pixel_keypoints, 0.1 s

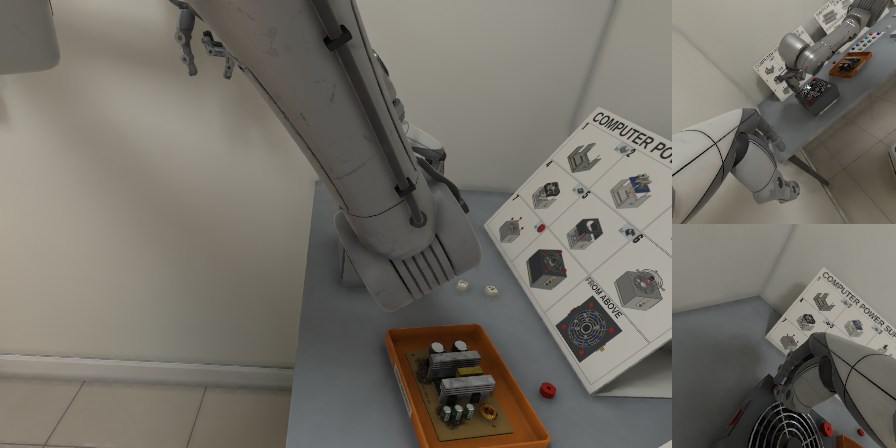R 134 -53 753, -2 86 51, 99 -6 13, 0, tips 18 44 132, 25 60 134, 6 61 134, -11 45 63. L -237 -289 794, -6 86 50, -99 -10 5, 31, tips 13 -18 134, 16 -84 136, 7 -47 80, -11 -43 71. Base. Camera 438, 7 -86 -50

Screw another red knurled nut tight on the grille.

R582359503561457500585455505t497485502i501512502m501511501r500499506 L368161501362267500386270501t500500500i500500500m500500500r500500500 B500500500
